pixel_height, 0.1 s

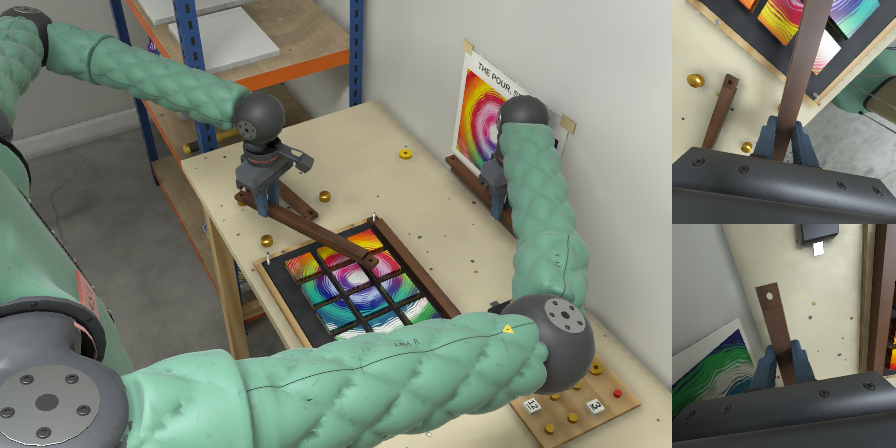R 315 918 978, 0 100 -1, -88 0 -47, 21. L -139 918 993, 0 100 0, -58 0 -82, 21. Base. Camera 1029, -1 70 72, 100 1 0

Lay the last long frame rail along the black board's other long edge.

R502208111500500500479 L277226111500523500479 B500500500
